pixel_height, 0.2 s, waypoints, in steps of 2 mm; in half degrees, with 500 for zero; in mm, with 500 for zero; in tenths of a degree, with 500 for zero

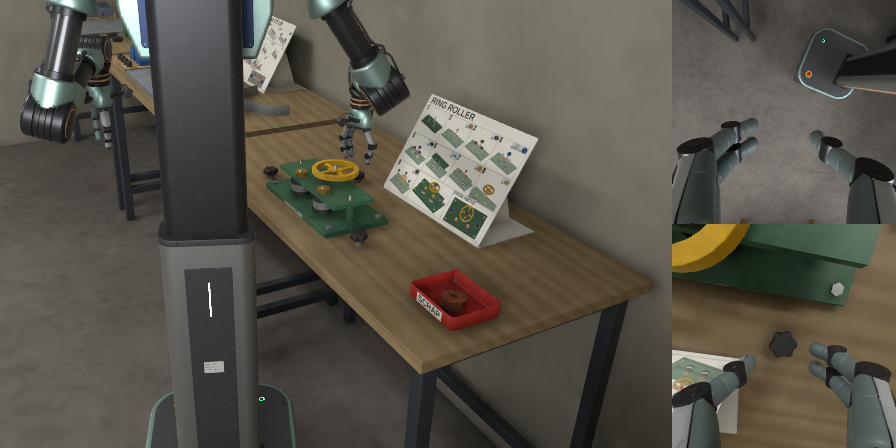R 85 744 1937, -1 100 -1, -67 0 74, 57, tips 0 -39 145, 12 35 146, -12 35 147. L -589 646 1757, 0 100 0, 45 0 -89, 55, tips 0 37 145, 12 -35 147, -12 -36 147. Base. Camera 1687, 1 45 89, 100 -3 0

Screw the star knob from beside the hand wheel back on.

R357160463501500499499t500502500i500501500m500501500 L104138521500500500501t500501500i500499500m500500500 B500500500
